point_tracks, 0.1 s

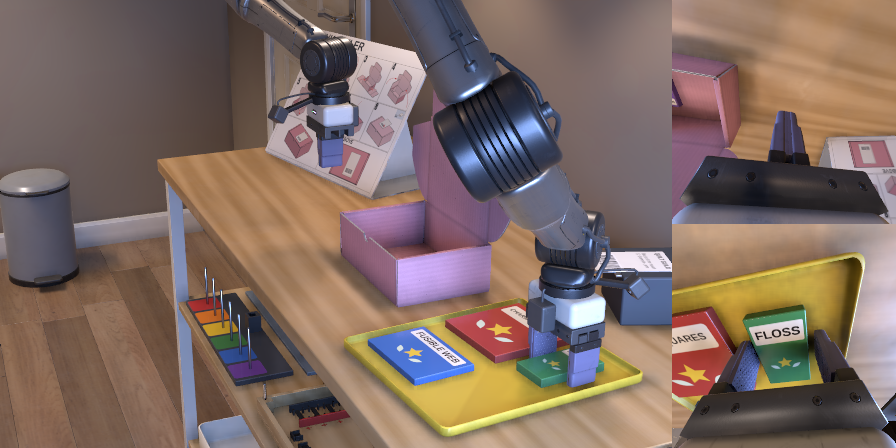R 293 179 1342, 1 94 34, 44 30 -85, 69. L -10 -112 1793, 2 94 34, -35 -31 88, 0. Base. Camera 645, -1 -94 -34
0: (566.5, 275.5, 1.301)
1: (539.9, 347.2, 1.380)
2: (582.8, 375.5, 1.304)
10: (328.2, 90.1, 1.753)
11: (327.5, 156.8, 1.802)
12: (331.5, 159.7, 1.785)
base: (0.000, 0.000, 0.000)

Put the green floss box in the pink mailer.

0: (566.4, 275.2, 1.302)
1: (544.5, 350.1, 1.371)
2: (577.2, 371.6, 1.314)
